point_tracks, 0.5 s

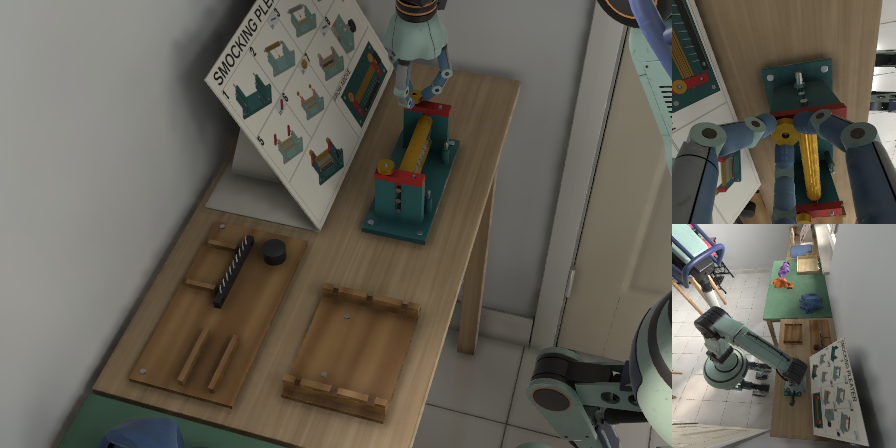R 121 -203 1458, 4 68 73, 54 60 -59, 18, tips 0 -16 146, 16 9 146, -15 9 146. Base. Camera 1051, -4 -68 -73
0: (414.7, 27.4, 1.371)
1: (405.7, 85.7, 1.469)
2: (420.2, 98.5, 1.447)
3: (0.000, -0.016, 0.146)
4: (0.016, 0.009, 0.146)
5: (-0.015, 0.009, 0.146)
base: (0.000, 0.000, 0.000)

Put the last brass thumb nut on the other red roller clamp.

0: (415.0, 28.4, 1.371)
1: (413.8, 87.6, 1.467)
2: (412.3, 97.4, 1.451)
3: (0.000, -0.006, 0.141)
4: (0.001, 0.004, 0.139)
5: (-0.002, 0.001, 0.138)
